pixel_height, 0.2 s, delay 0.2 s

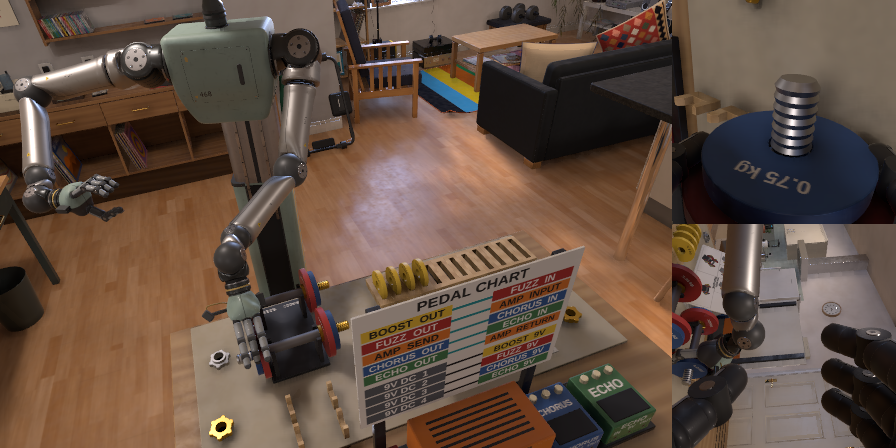R -642 611 1016, 98 -4 -19, -4 -100 1, 45, tips 0 -32 145, 23 31 146, 0 31 146, -23 31 147. L -264 876 708, 20 80 -56, -27 59 76, 92, tips 0 59 145, 23 -79 145, 0 -51 147, -23 -85 143. Base. Camera 980, -5 59 81, 100 8 0

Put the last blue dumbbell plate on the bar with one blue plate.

R112199370500500500501t500500500i500500500m500500500 L254350106500500500485t500476501i500500500m500532496r500497498 B500500500
